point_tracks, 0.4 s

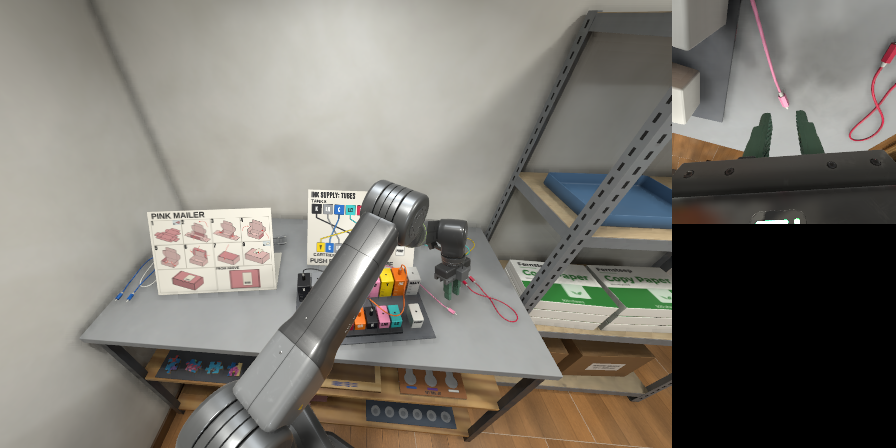R 379 226 856, 15 90 40, 86 -32 40, 28. Base. Head -38 39. Camera 791, 0 -78 -62
0: (451.8, 261.2, 0.808)
1: (445.9, 295.3, 0.847)
2: (455.8, 289.1, 0.866)
base: (0.000, 0.000, 0.000)
head: (-0.656, 0.672)

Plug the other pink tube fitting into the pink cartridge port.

0: (450.6, 268.0, 0.821)
1: (445.2, 301.7, 0.858)
2: (455.0, 295.4, 0.877)
